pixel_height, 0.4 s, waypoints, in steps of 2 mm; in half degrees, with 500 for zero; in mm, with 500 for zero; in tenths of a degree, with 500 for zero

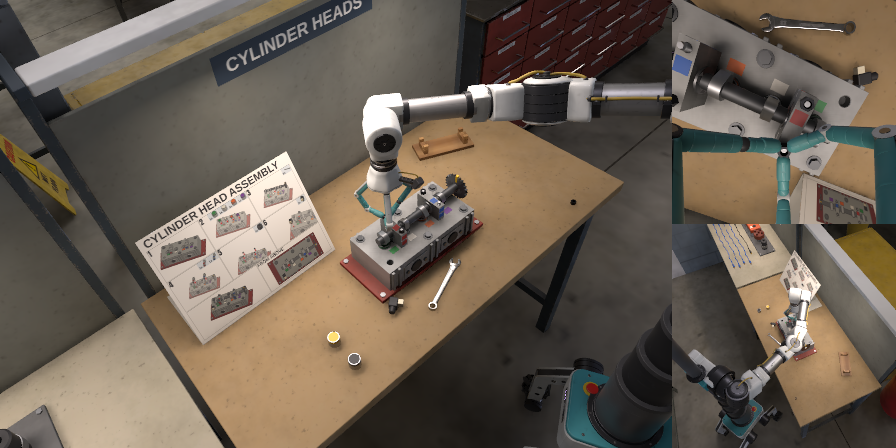R 26 997 872, 0 100 -1, -83 0 -56, 9, tips 0 -10 167, 9 6 167, -11 5 167. Base. Camera 1952, -8 75 66, 99 10 0

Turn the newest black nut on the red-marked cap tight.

R385223478500424500507t500496500i504502500m497502500 B500500500
